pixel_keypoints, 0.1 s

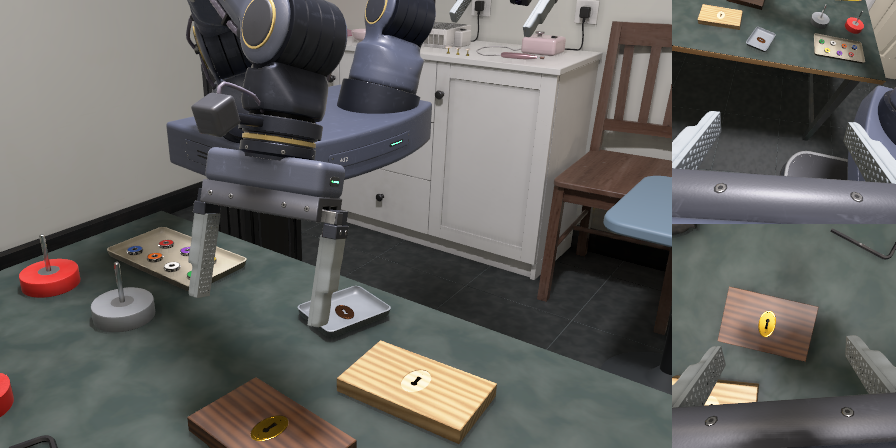R -67 62 573, -14 99 7, -90 -16 40, 108. L 233 -305 997, -53 80 -28, -78 -34 52, 110. Camera 407, -1 -92 -40

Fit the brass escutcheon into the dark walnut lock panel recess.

R440385506489614505360573499 L690125500616183500695206500
